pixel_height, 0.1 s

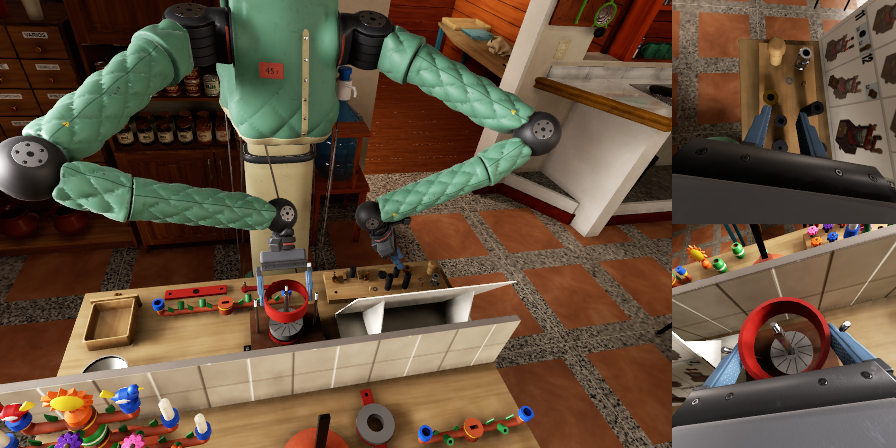R -58 774 610, 15 70 -70, -98 0 -20, 106. L 281 879 869, 57 82 -3, -6 0 -100, 36. Base. Camera 975, 6 65 76, 100 -9 0

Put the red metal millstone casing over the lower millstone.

R286306168501500500491 L399259096500500500500 B500500500
